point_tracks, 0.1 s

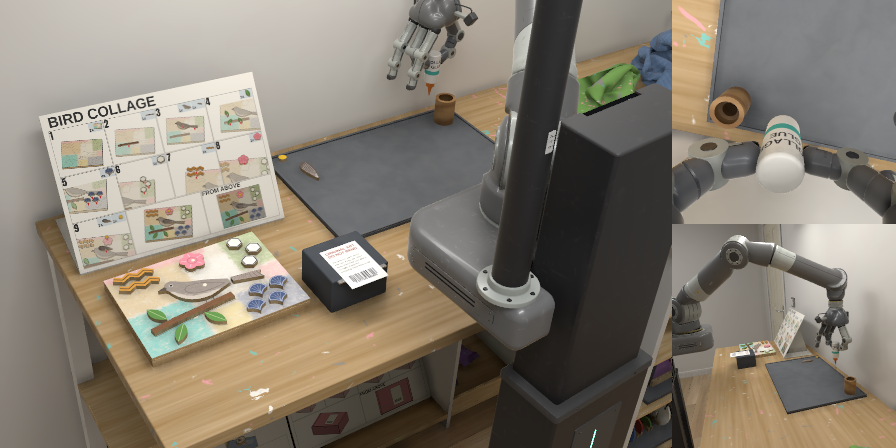R 213 -355 2067, -3 81 59, -74 38 -55, 26, tips 0 -28 158, 30 95 176, 0 21 160, -30 94 176. Base. Camera 1136, 3 -80 -60
0: (436.1, 12.3, 1.996)
1: (438.1, 60.2, 2.080)
2: (423.8, 66.1, 2.055)
3: (0.000, -0.028, 0.158)
4: (0.030, 0.095, 0.176)
5: (0.000, 0.021, 0.160)
6: (-0.030, 0.094, 0.176)
base: (0.000, 0.000, 0.000)

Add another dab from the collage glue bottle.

0: (447.1, 6.8, 2.026)
1: (446.6, 54.9, 2.107)
2: (437.2, 58.9, 2.090)
3: (0.000, -0.022, 0.157)
5: (0.000, 0.011, 0.155)
